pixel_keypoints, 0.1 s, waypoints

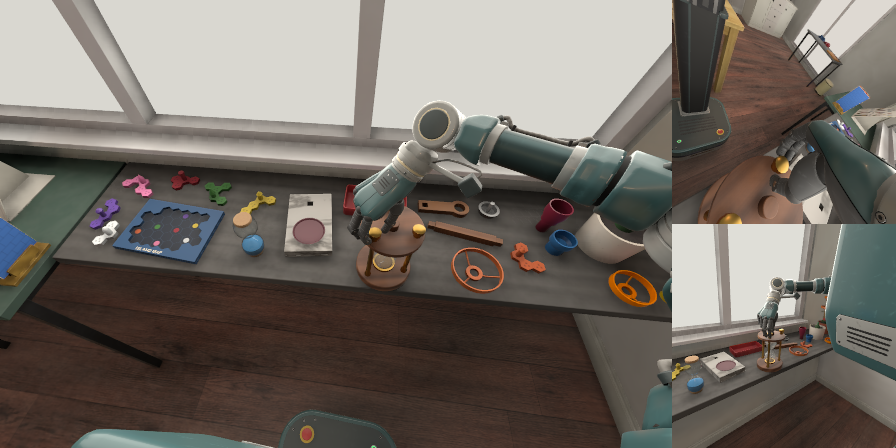R 78 16 568, 1 60 80, -89 36 -26, 28, tips 16 24 124, 24 68 126, 6 68 125, -10 42 56, -22 42 51. Base. Camera 661, 0 -60 -80

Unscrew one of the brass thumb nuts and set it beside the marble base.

R547447498552514479526505518t499500500i500502500m500502501r500499506l501497507 B500500500
